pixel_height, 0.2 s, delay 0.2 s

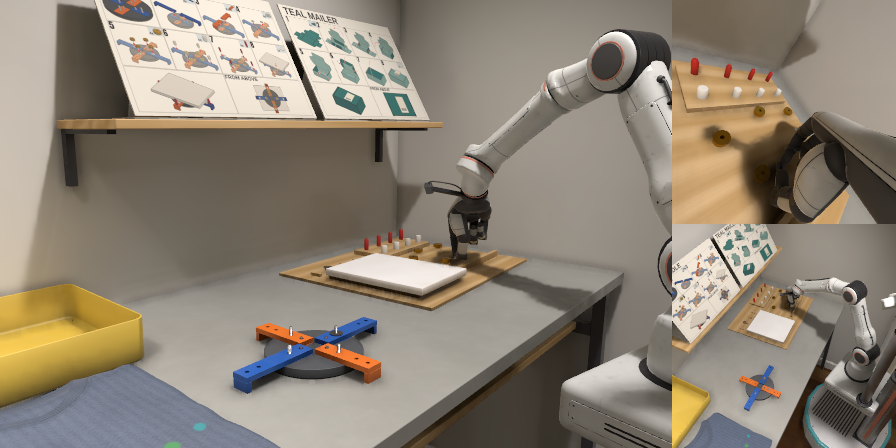R 324 347 1410, 1 100 -1, 9 1 100, 4, tips 25 48 155, 26 83 157, 9 64 92, -14 60 82, -31 59 74. Base. Camera 358, 0 18 98, 100 0 0

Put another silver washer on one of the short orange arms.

R456244055500500500496t501504498i501496498m500500500r500500500l500500500 B500500500
